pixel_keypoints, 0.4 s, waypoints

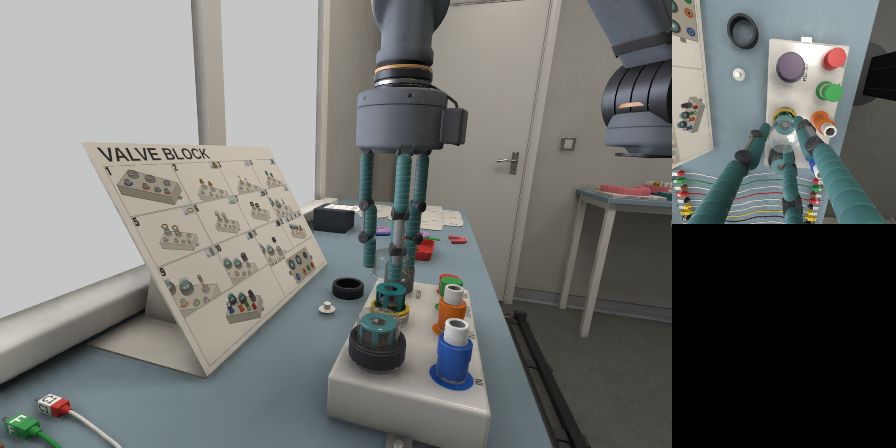R 69 47 420, -3 97 22, 87 -9 49, 43. Camera 269, 3 -97 -22

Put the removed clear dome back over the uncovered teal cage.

R560454521538598526569586514
